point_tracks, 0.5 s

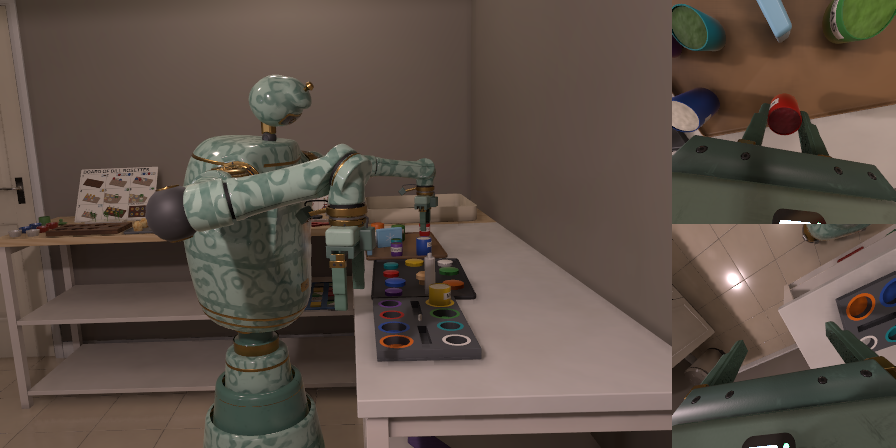R 25 118 975, 5 98 18, 27 -19 94, 110. L 332 10 2096, 4 98 19, 44 -19 88, 39. Base. Camera 490, -4 -98 -19
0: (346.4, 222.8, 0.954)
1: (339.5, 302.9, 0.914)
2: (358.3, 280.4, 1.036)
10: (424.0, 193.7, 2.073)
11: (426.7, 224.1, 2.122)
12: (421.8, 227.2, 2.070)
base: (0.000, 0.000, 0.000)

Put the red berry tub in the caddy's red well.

0: (346.5, 222.8, 0.954)
1: (339.6, 302.9, 0.914)
2: (358.4, 280.4, 1.037)
10: (423.4, 186.4, 2.050)
11: (425.6, 217.6, 2.095)
12: (421.6, 220.0, 2.051)
